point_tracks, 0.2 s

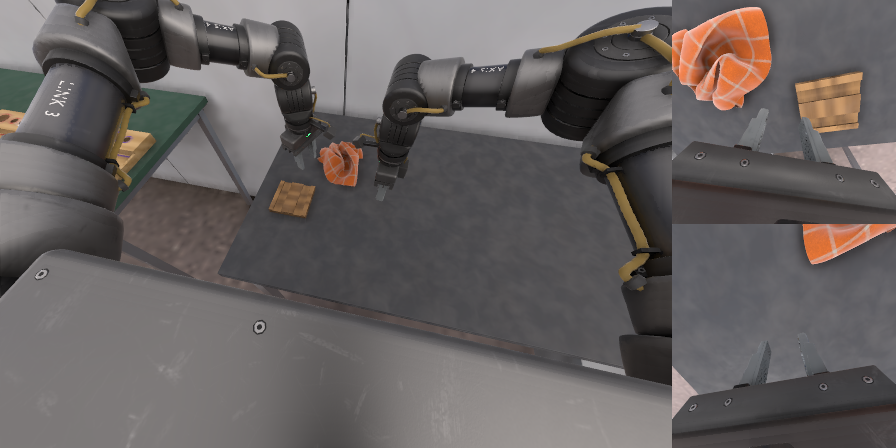R 130 -96 634, 0 50 87, 29 -83 48, 39. L -88 -196 675, 2 43 90, -61 72 -33, 44. Base. Head 12 60. Camera 1402, 0 -50 -87
0: (389.7, 157.1, 0.530)
1: (378.8, 197.1, 0.620)
2: (382.7, 181.2, 0.648)
10: (299.5, 125.5, 0.567)
11: (298.8, 164.9, 0.665)
12: (312.7, 151.6, 0.686)
base: (0.000, 0.000, 0.000)
head: (0.210, 1.048)

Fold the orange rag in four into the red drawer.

0: (380.0, 149.0, 0.549)
1: (370.9, 188.3, 0.641)
2: (374.6, 172.9, 0.668)
10: (300.2, 117.8, 0.586)
11: (299.3, 155.7, 0.688)
12: (314.0, 143.4, 0.706)
